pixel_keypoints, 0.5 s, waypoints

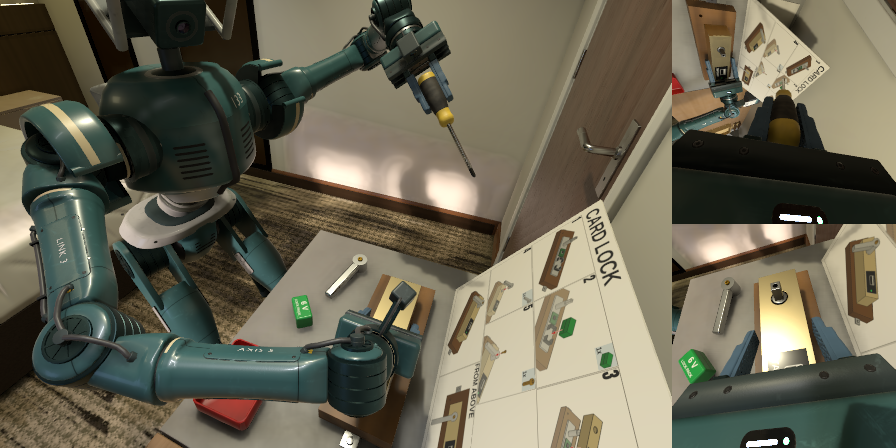R 88 164 553, 32 1 95, 92 25 -31, 70. L 175 -216 583, 34 91 -24, 81 -41 -42, 29. Base. Camera 524, 1 -80 -59

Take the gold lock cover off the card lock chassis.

R535685501540642487564656514 L572234500604309510593319490 B500500500
